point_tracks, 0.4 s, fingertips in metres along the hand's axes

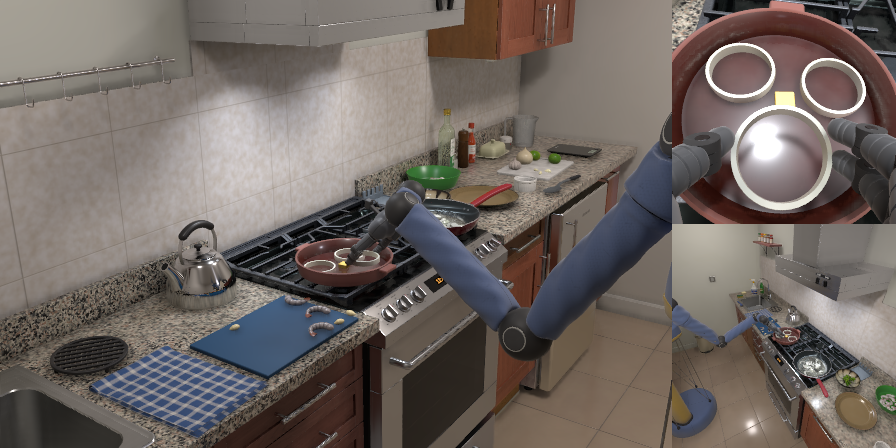R 77 80 2111, -44 59 67, 63 -33 71, 83, tips 0 -55 177, 15 47 178, -15 54 178. Base. Camera 1780, -3 -95 -32
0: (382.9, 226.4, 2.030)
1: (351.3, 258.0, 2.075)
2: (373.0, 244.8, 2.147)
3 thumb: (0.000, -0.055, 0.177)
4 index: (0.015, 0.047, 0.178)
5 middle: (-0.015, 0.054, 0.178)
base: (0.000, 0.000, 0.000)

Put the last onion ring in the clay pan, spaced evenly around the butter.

0: (382.6, 237.2, 2.039)
1: (352.7, 267.5, 2.089)
2: (371.3, 256.0, 2.151)
3 thumb: (0.000, -0.051, 0.177)
5 middle: (-0.015, 0.047, 0.178)
